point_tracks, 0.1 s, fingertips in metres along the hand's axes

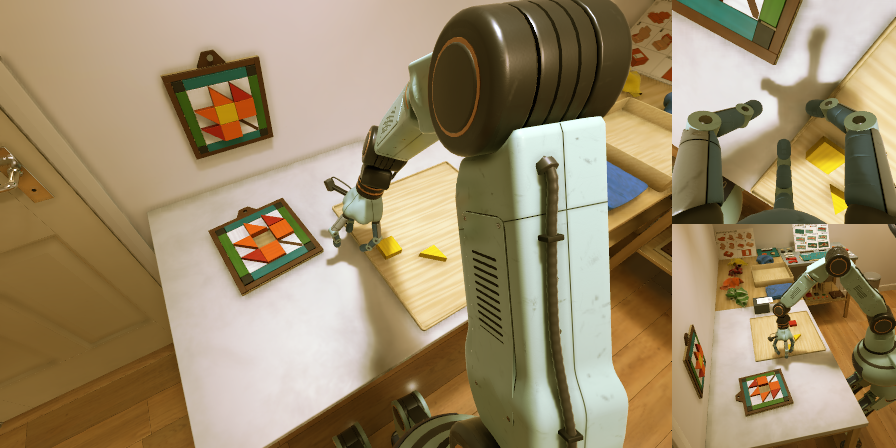R 35 36 746, -23 70 67, 84 -20 50, 56, tips 0 -36 147, 31 18 147, -31 18 146. Base. Camera 664, 0 -64 -77
0: (363.8, 200.5, 0.665)
1: (336.3, 241.3, 0.727)
2: (361.9, 234.2, 0.765)
3 thumb: (0.000, -0.036, 0.147)
4 index: (0.031, 0.018, 0.147)
5 middle: (-0.031, 0.018, 0.146)
base: (0.000, 0.000, 0.000)

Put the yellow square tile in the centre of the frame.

0: (390.4, 200.0, 0.670)
1: (360.8, 240.5, 0.732)
2: (385.5, 233.9, 0.769)
3 thumb: (0.000, -0.036, 0.146)
4 index: (0.032, 0.018, 0.147)
